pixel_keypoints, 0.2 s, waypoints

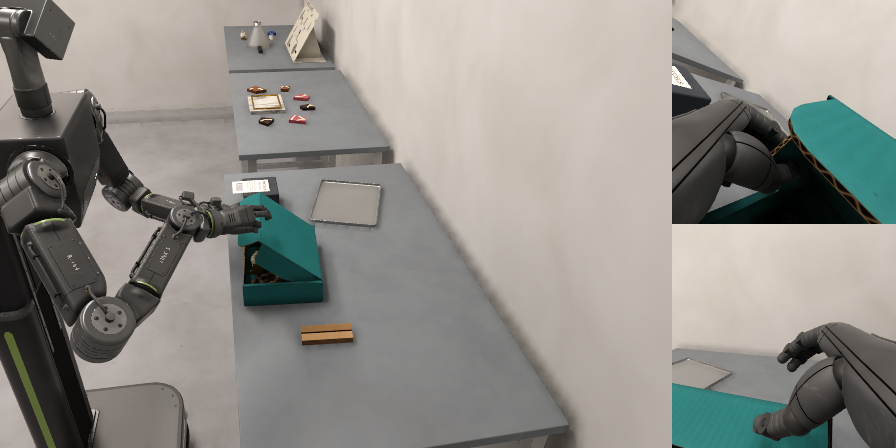R -200 -11 1355, 26 15 95, 93 -31 -20, 55, tips 13 6 105, 20 73 105, 5 73 105, -8 33 56, -18 33 50. L -180 -32 1575, 95 29 -8, -25 62 -74, 0, tips 13 -32 104, 20 -45 105, 5 -43 104, -9 -36 47, -18 -35 43. Base. Camera 945, 3 -84 -54

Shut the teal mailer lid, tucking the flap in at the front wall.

R412431548409474531434458549t500500500i500501500r500500500l500500500 L395464501434485501436478501t494482492i498509496m500505498r500500500l501501501 B500500500
